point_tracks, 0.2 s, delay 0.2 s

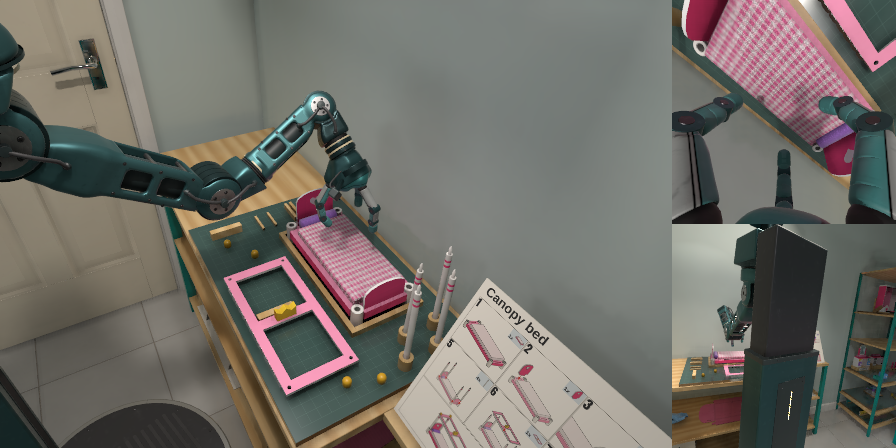R 36 -19 1038, 10 78 62, -68 -40 62, 95, tips 0 -61 152, 47 27 152, -45 26 152. Base. Camera 790, 2 -78 -62
0: (346.4, 168.3, 0.964)
1: (370.0, 224.9, 1.002)
2: (333.4, 204.8, 1.073)
3: (0.000, -0.061, 0.152)
4: (0.047, 0.027, 0.152)
5: (-0.045, 0.026, 0.152)
base: (0.000, 0.000, 0.000)

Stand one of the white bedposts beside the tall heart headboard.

0: (384.4, 169.0, 0.881)
1: (402.3, 224.8, 0.939)
2: (365.7, 212.5, 0.976)
3: (0.000, -0.047, 0.152)
4: (0.031, 0.017, 0.152)
5: (-0.029, 0.017, 0.152)
